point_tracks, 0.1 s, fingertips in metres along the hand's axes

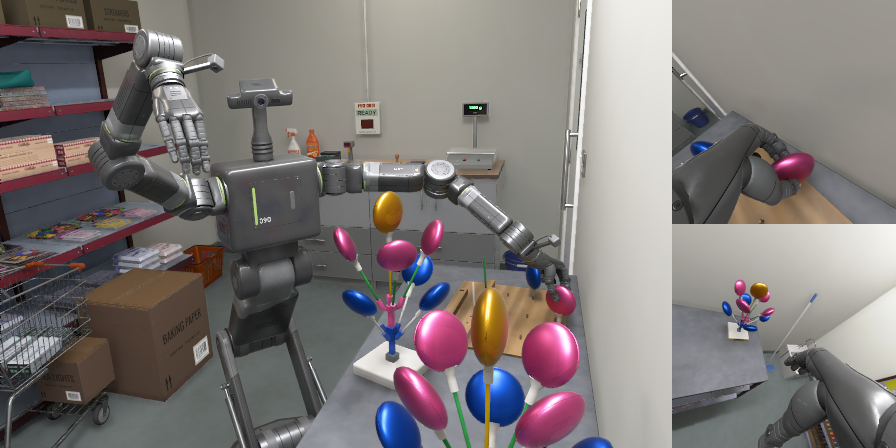R -255 -111 942, 6 96 28, 48 22 -85, 96, tips 15 -12 123, 21 106 124, 4 106 125, -13 107 122, -28 104 102. L 643 202 1506, 25 97 0, -80 21 -56, 28, tips 16 -25 126, 21 -68 126, 5 -68 125, -10 -40 66, -21 -39 60. Base. Camera 1547, -6 -96 -28
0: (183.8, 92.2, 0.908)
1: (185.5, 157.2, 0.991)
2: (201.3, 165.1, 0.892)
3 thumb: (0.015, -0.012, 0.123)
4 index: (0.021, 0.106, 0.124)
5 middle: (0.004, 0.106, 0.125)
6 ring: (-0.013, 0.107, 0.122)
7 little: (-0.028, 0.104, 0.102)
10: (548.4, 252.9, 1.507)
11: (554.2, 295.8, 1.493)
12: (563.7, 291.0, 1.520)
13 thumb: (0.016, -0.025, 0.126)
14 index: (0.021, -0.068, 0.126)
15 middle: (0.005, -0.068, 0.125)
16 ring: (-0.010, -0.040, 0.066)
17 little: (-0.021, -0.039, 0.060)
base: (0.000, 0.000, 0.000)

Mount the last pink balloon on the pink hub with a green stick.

0: (183.8, 92.1, 0.908)
1: (185.5, 157.2, 0.991)
2: (201.4, 165.1, 0.893)
10: (549.7, 246.6, 1.503)
11: (555.5, 289.0, 1.494)
12: (562.4, 286.0, 1.512)
13 thumb: (0.017, -0.039, 0.123)
14 index: (0.020, -0.061, 0.124)
15 middle: (0.005, -0.061, 0.123)
